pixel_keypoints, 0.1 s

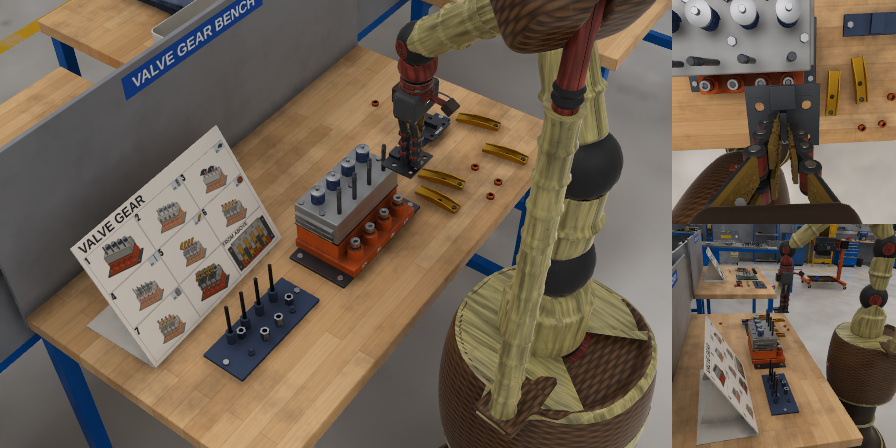R 160 -143 1815, 3 68 73, 60 -60 54, 7. Base. Camera 1451, -2 -69 -72

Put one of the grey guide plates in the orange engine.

R557338481553411483558403481 B500500500
